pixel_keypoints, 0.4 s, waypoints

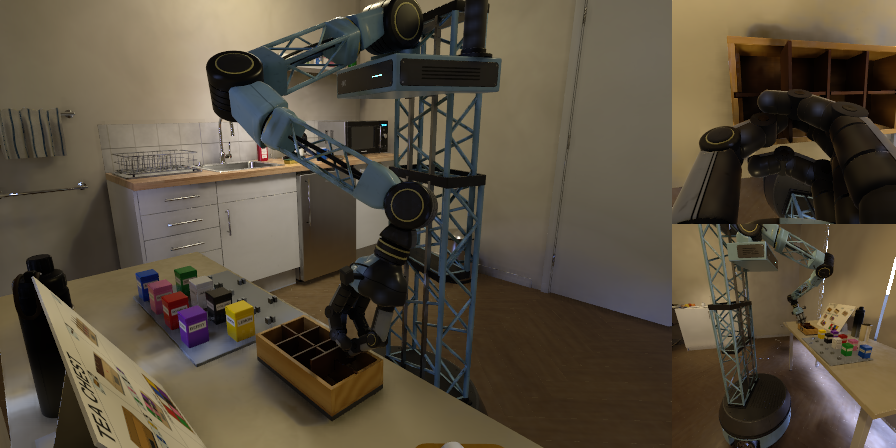R 25 222 734, -38 91 15, -60 -37 71, 0, tips 0 -7 173, 30 -15 154, 0 15 177, -30 -23 134. Base. Camera 481, -2 -97 -25

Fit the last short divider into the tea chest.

R538600503516691503509682503t500508496i500500500m500489496r500500500 B500500500
